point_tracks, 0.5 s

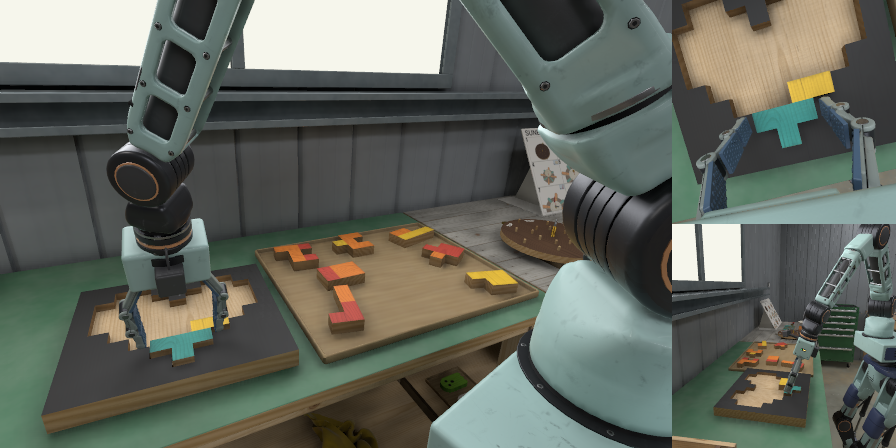R -234 156 583, -15 77 62, 92 -13 37, 96. Camera 438, 3 -93 -37
0: (170.0, 270.7, 0.509)
1: (136.4, 335.4, 0.561)
2: (219.1, 318.0, 0.604)

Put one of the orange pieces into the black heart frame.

0: (216.2, 229.4, 0.540)
1: (170.6, 294.5, 0.583)
2: (253.3, 283.6, 0.636)
